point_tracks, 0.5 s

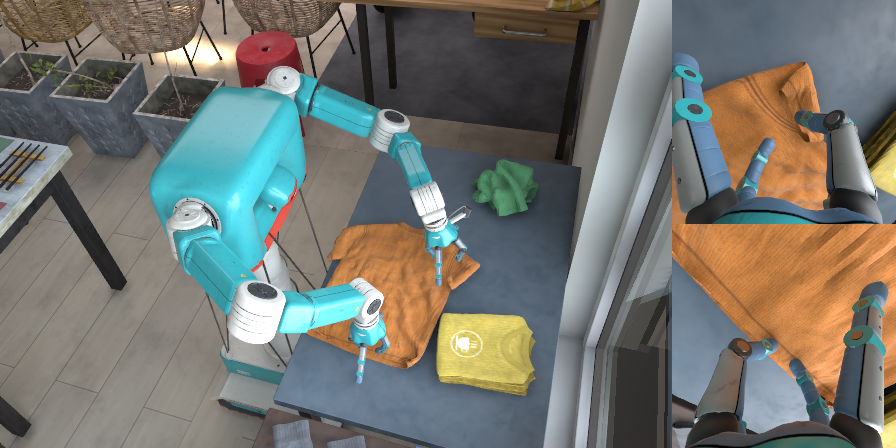R 84 303 1541, 12 66 74, 94 16 -29, 22, tips 0 -18 123, 92 0 112, 0 18 123, -94 0 110. L 296 87 1658, 35 69 63, 87 0 -49, 36, tips 0 25 123, 96 0 108, 0 -24 123, -96 0 109. Base. Camera 1369, -12 -66 -74
0: (365.3, 320.1, 1.452)
1: (361.1, 345.2, 1.547)
2: (377.6, 349.0, 1.535)
3: (0.000, -0.018, 0.123)
4: (0.092, 0.000, 0.112)
5: (0.000, 0.018, 0.123)
6: (-0.094, 0.000, 0.110)
10: (436.0, 224.6, 1.583)
11: (457.9, 256.5, 1.645)
12: (437.6, 256.0, 1.672)
13: (0.000, 0.025, 0.123)
14: (0.096, 0.000, 0.108)
15: (0.000, -0.024, 0.123)
16: (-0.096, 0.000, 0.109)
base: (0.000, 0.000, 0.000)

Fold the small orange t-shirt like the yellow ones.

0: (383.4, 324.8, 1.438)
1: (378.1, 349.9, 1.533)
2: (394.9, 353.7, 1.521)
4: (0.096, 0.000, 0.108)
6: (-0.097, 0.000, 0.108)
10: (436.0, 224.6, 1.583)
11: (457.9, 256.5, 1.644)
12: (437.5, 256.0, 1.672)
14: (0.096, 0.000, 0.109)
15: (0.000, -0.025, 0.123)
